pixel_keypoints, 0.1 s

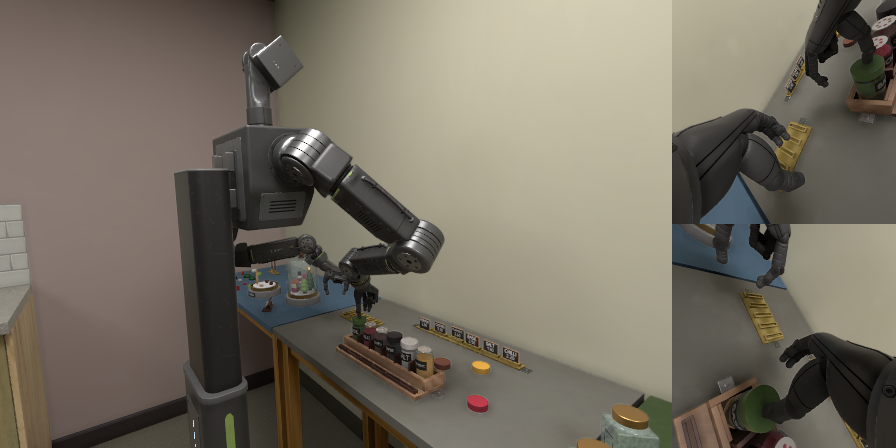R 87 281 1174, 2 100 8, 44 -8 89, 57, tips 11 3 104, 20 73 105, 6 72 105, -8 34 55, -18 33 50. L -1 241 1310, 4 99 11, -100 5 -6, 45, tips 13 -10 105, 20 -68 105, 6 -68 106, -9 -34 55, -18 -33 50. Base. Camera 1341, -3 -99 -11

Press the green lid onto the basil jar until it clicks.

R525574496522634502530625495t503505501i500500500m500500500r500500499l501500499 L497550501489600500510598501t500500500i500501500r500500500l500500500 B500500500
